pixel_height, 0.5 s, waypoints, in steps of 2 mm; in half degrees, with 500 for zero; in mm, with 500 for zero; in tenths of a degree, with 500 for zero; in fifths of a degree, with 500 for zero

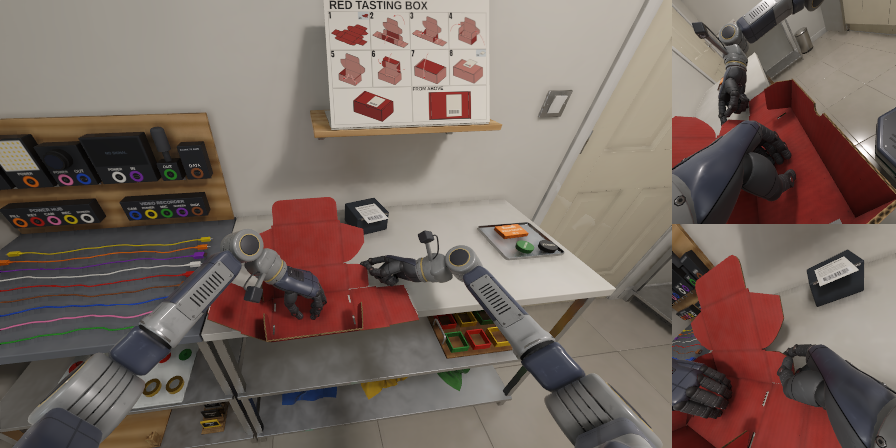R 85 538 483, -82 49 -30, -21 23 95, 0, tips 33 79 94, 29 110 121, 6 40 64, -10 38 58, -22 37 55. L -73 560 403, 2 100 -8, -99 1 -14, 16, tips 16 -32 123, 21 -63 125, 4 -63 124, -12 -66 122, -28 -68 109. Base. Head -7 36. Camera 1397, 0 58 81, 100 0 0

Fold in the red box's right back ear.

R353302433501508496500t500500500i500499500m500500501r500500501l500500500 L304316414499500501505t499503501i500499500m500498502r500500500l500500500 B500500500
